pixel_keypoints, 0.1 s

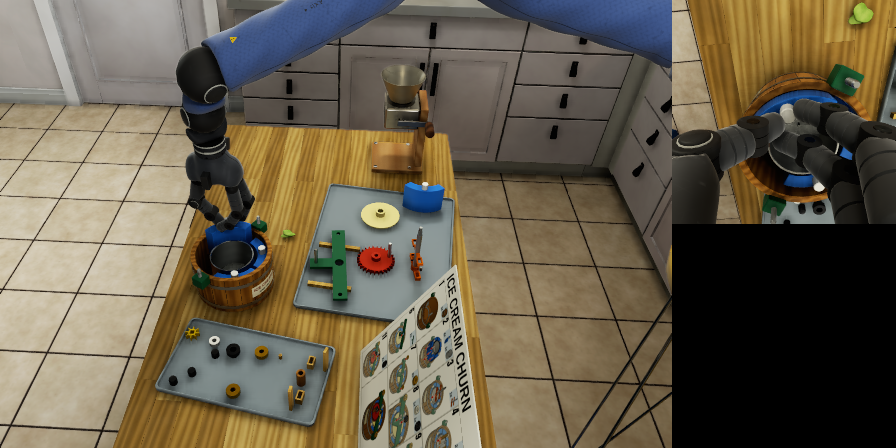R -233 -9 1213, 0 72 69, 98 14 -15, 0, tips 0 -11 175, 15 17 177, -15 0 174. Base. Camera 947, 1 -74 -67

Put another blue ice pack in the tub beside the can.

R379427501383492501392494501t500516492i500482493m500492496 B500500500
